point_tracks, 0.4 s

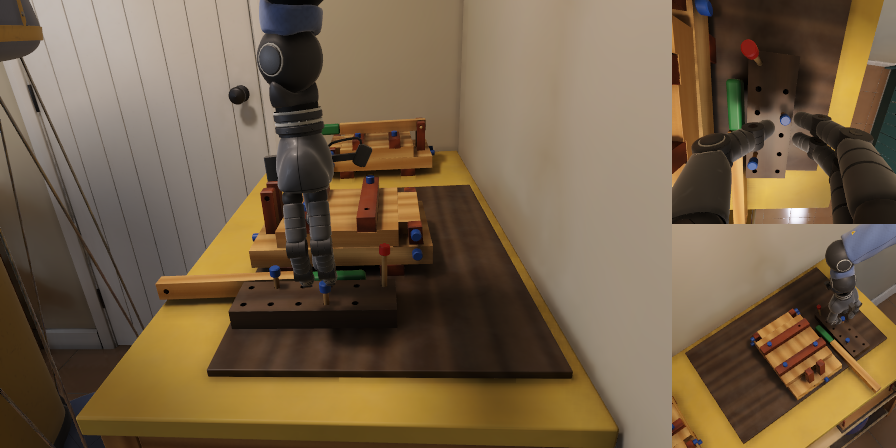R -23 55 608, 12 94 31, -6 32 -95, 23, tips 0 -24 177, 15 22 178, -15 22 178. Base. Camera 394, -8 -91 -40
0: (305.8, 176.9, 0.571)
1: (319.3, 257.1, 0.629)
2: (316.3, 270.0, 0.588)
3: (0.000, -0.024, 0.177)
4: (0.015, 0.022, 0.178)
5: (-0.015, 0.022, 0.178)
base: (0.000, 0.000, 0.000)

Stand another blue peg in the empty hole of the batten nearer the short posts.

0: (305.3, 190.9, 0.577)
1: (318.8, 268.5, 0.636)
2: (315.6, 282.5, 0.595)
5: (-0.015, 0.023, 0.178)
